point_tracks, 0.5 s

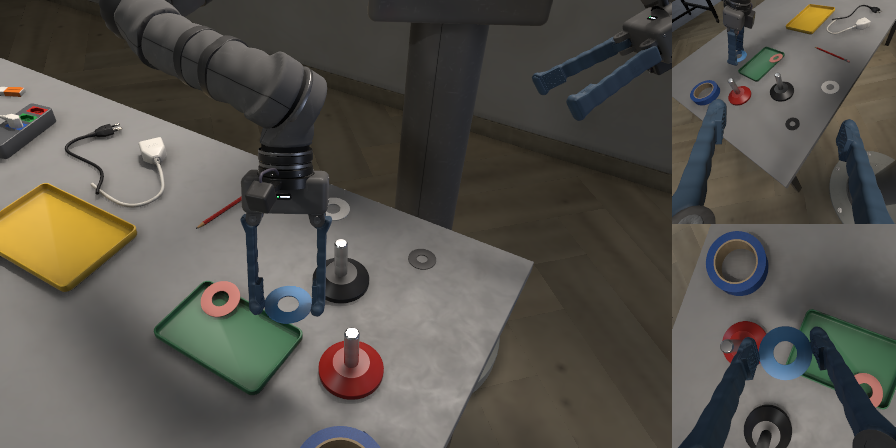R -61 95 732, -1 96 29, -100 -2 3, 59. L 303 -177 791, -84 50 23, 0 -43 90, 124. Camera 702, 0 -73 -69
0: (285.3, 206.6, 0.697)
1: (317.9, 299.8, 0.731)
2: (255.2, 298.2, 0.733)
10: (643.5, 42.1, 0.764)
11: (541.4, 81.2, 0.857)
12: (578.9, 105.6, 0.726)

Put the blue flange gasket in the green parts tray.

0: (235.8, 235.1, 0.762)
1: (259.9, 323.3, 0.789)
2: (206.0, 315.4, 0.799)
10: (643.4, 42.0, 0.764)
11: (541.3, 81.2, 0.857)
12: (578.8, 105.6, 0.727)
